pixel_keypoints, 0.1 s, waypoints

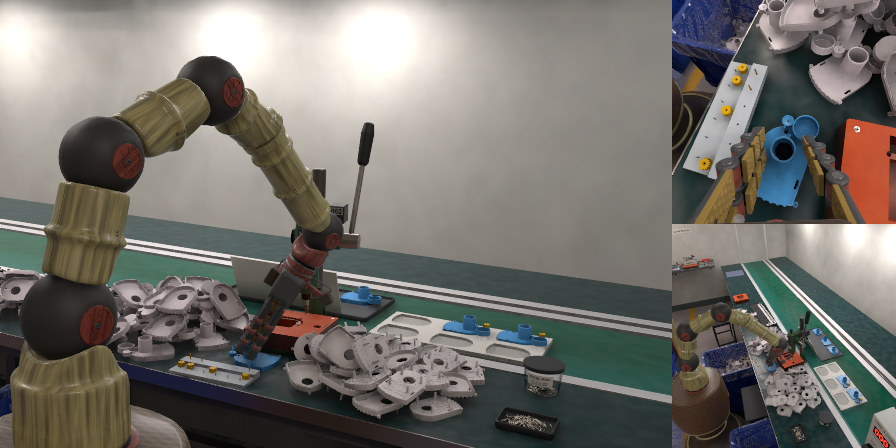R -173 242 1575, -53 82 20, 9 -18 98, 44. Base. Camera 596, 3 -98 -20

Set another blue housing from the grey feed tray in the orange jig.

R445604500413679509416671491 B500500500
